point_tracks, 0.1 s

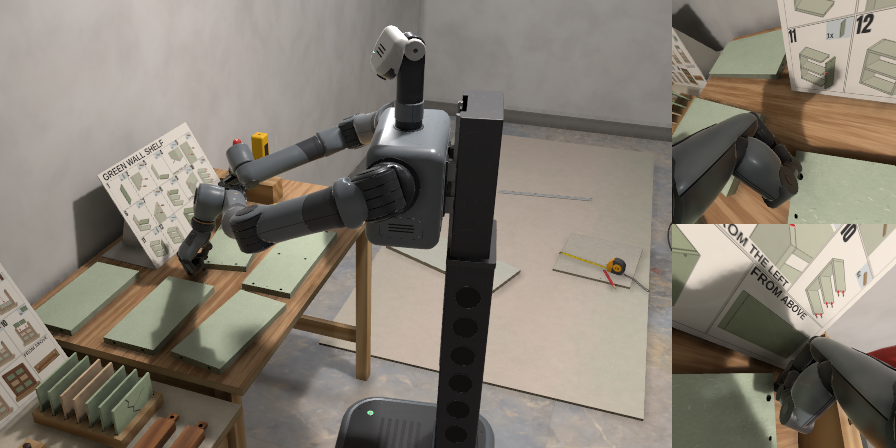R -305 -64 2343, 29 78 56, -64 -28 71, 0, tips 25 43 81, 23 47 124, 6 44 75, -13 40 67. L -368 125 2023, 29 74 61, 80 -54 27, 0, tips 33 -40 82, 23 -40 121, 6 -44 75, -13 -40 67. Base. Camera 1092, -1 -88 -48
0: (225.2, 172.2, 2.276)
1: (241.0, 203.7, 2.336)
2: (237.5, 202.1, 2.351)
3: (0.025, 0.043, 0.081)
4: (0.023, 0.047, 0.124)
5: (0.006, 0.044, 0.075)
6: (-0.013, 0.040, 0.067)
10: (182.8, 236.8, 1.950)
11: (204.2, 266.5, 2.025)
12: (198.0, 270.5, 2.020)
13: (0.033, -0.040, 0.082)
14: (0.023, -0.040, 0.121)
15: (0.006, -0.044, 0.075)
16: (-0.013, -0.040, 0.067)
base: (0.000, 0.000, 0.000)

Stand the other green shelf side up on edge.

0: (224.3, 173.9, 2.273)
1: (240.2, 205.4, 2.333)
2: (236.7, 203.7, 2.348)
3: (0.025, 0.043, 0.080)
4: (0.023, 0.048, 0.124)
5: (0.006, 0.044, 0.076)
10: (182.5, 234.9, 1.949)
11: (204.0, 264.8, 2.024)
12: (197.8, 268.8, 2.019)
13: (0.031, -0.037, 0.080)
14: (0.024, -0.053, 0.125)
